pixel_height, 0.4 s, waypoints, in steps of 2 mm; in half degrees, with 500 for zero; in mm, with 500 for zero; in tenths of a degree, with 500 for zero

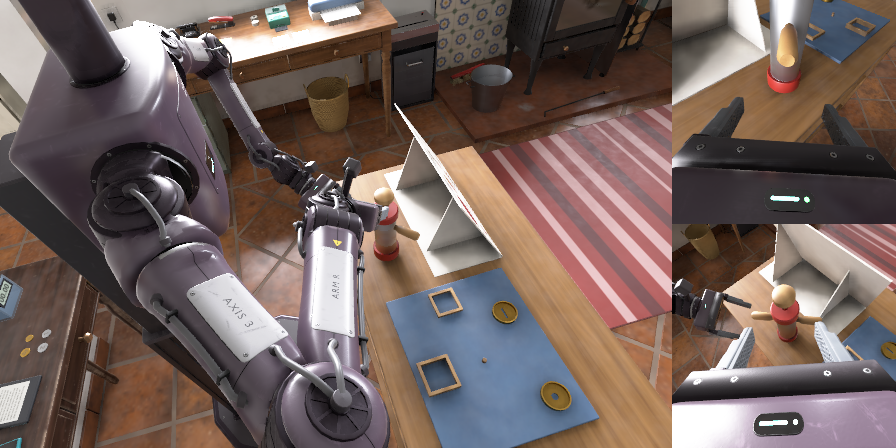R -19 616 548, 30 67 68, 92 0 -40, 75. L -88 837 723, 73 47 -49, -56 0 -83, 98. Base. Camera 1703, -10 77 63, 99 13 0

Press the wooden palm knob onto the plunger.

done
